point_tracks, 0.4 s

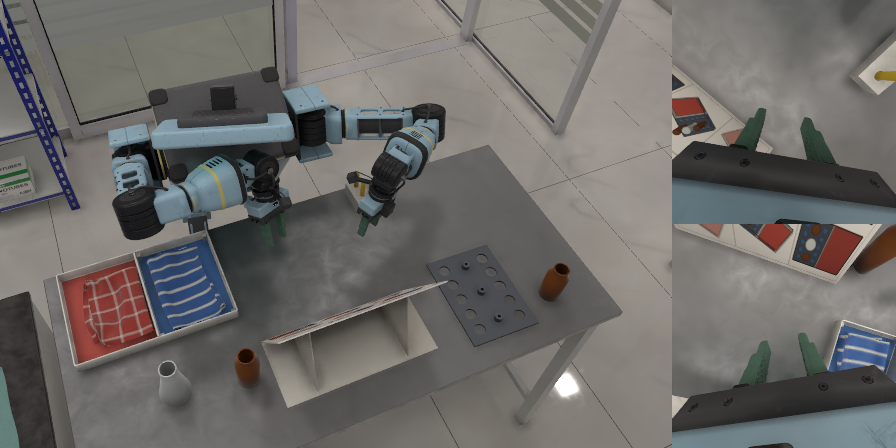R -156 34 1670, 13 84 52, -60 49 -63, 40. L 87 6 1736, -22 67 71, 60 -48 64, 50. Base. Camera 2361, 4 -62 -79
0: (266.3, 196.1, 1.607)
1: (282.5, 230.4, 1.689)
2: (267.2, 241.8, 1.651)
10: (379.0, 193.9, 1.651)
11: (374.5, 219.0, 1.758)
12: (359.8, 231.4, 1.714)
base: (0.000, 0.000, 0.000)

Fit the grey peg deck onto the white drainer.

0: (265.9, 196.3, 1.607)
1: (282.1, 230.5, 1.688)
2: (266.9, 242.0, 1.650)
10: (378.7, 194.0, 1.651)
11: (374.2, 219.1, 1.758)
12: (359.5, 231.5, 1.714)
base: (0.018, 0.034, 0.032)
